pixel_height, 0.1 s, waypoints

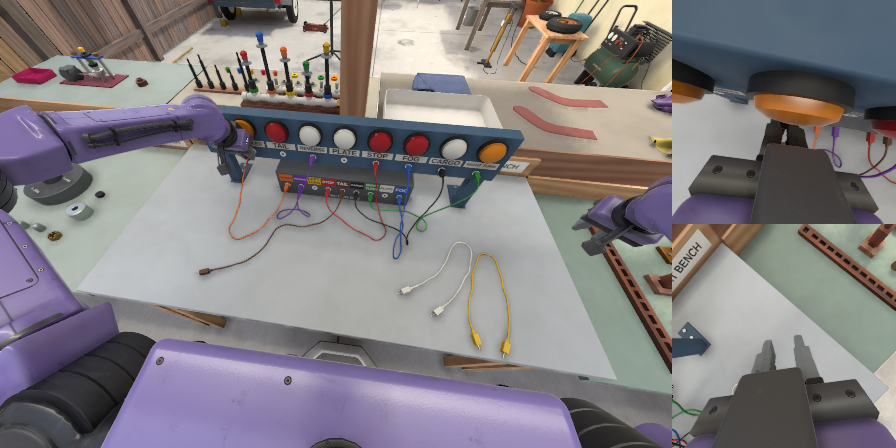R 591 440 281, 36 86 35, 68 0 -73, 29. L -269 450 561, 8 86 51, 99 0 -15, 12. Base. Head 7 56. Camera 624, 0 83 56, 100 0 0

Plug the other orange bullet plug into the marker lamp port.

R588228183500498500500 L249151173499499500488 B500500500 E500498
